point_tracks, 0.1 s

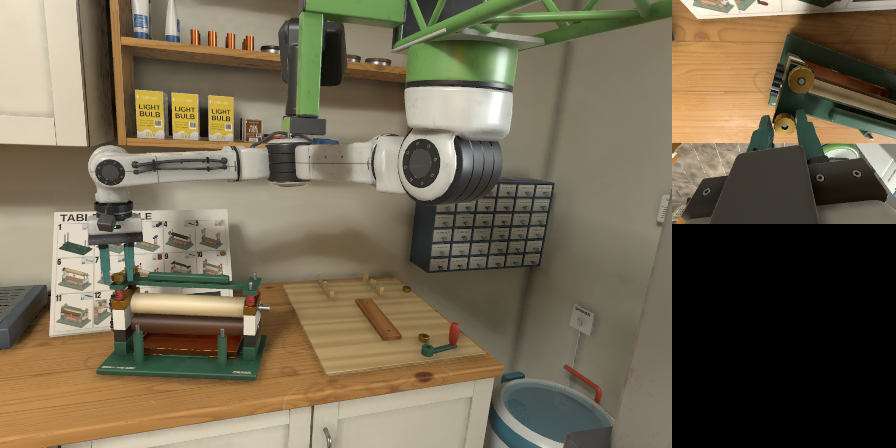R -447 105 866, -6 97 23, 87 -6 49, 31. Base. Camera 1423, 6 -97 -23
0: (113.8, 217.0, 0.838)
1: (103.1, 275.4, 0.853)
2: (131.2, 272.4, 0.878)
base: (0.000, 0.000, 0.000)

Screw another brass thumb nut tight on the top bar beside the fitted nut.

0: (113.7, 216.9, 0.838)
1: (104.9, 277.2, 0.844)
2: (129.0, 270.6, 0.887)
base: (0.000, 0.000, 0.001)
